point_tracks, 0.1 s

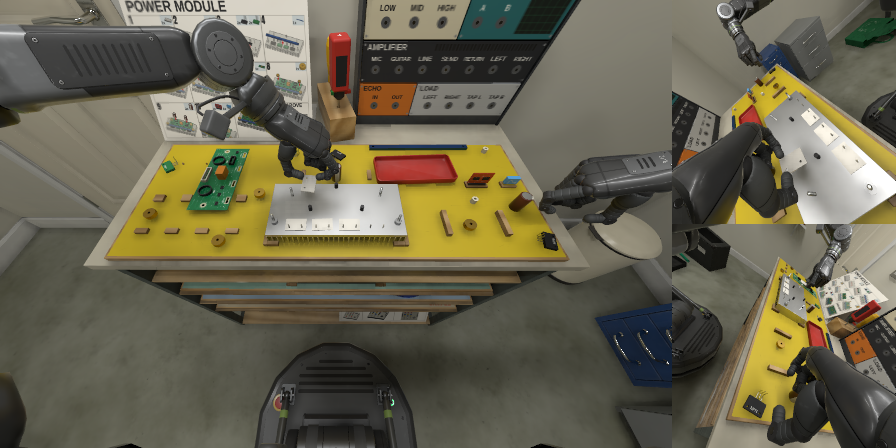R 411 -12 404, 0 53 85, -96 -24 15, 29, tips 16 17 107, 16 77 108, 6 43 74, -10 40 66, -22 39 59. L -50 -89 445, -1 54 84, -100 -8 3, 12, tips 18 -28 107, 18 -65 108, 6 -45 62, -10 -43 56, -22 -42 51. Base. Head 0 45. Camera 412, 0 -54 -84
0: (639.7, 166.9, 0.303)
1: (578.2, 219.8, 0.401)
2: (548.1, 213.3, 0.408)
3: (0.016, 0.017, 0.107)
4: (0.016, 0.077, 0.108)
5: (0.006, 0.043, 0.074)
6: (-0.010, 0.040, 0.066)
7: (-0.022, 0.039, 0.059)
10: (303.3, 123.0, 0.343)
11: (301.8, 177.6, 0.445)
12: (317.7, 178.8, 0.444)
13: (0.018, -0.028, 0.107)
14: (0.018, -0.065, 0.108)
15: (0.006, -0.045, 0.062)
16: (-0.010, -0.043, 0.056)
17: (-0.022, -0.042, 0.051)
base: (0.000, 0.000, 0.000)
head: (0.000, 0.785)

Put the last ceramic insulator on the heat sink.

0: (628.9, 182.5, 0.329)
1: (574.2, 228.7, 0.426)
2: (545.8, 222.3, 0.434)
3: (0.016, 0.016, 0.107)
4: (0.015, 0.078, 0.107)
5: (0.006, 0.043, 0.073)
7: (-0.021, 0.039, 0.060)
10: (317.4, 130.3, 0.335)
11: (316.7, 186.1, 0.435)
12: (326.7, 184.0, 0.438)
13: (0.018, -0.034, 0.104)
14: (0.019, -0.058, 0.105)
15: (0.006, -0.044, 0.063)
16: (-0.010, -0.044, 0.056)
17: (-0.021, -0.041, 0.052)
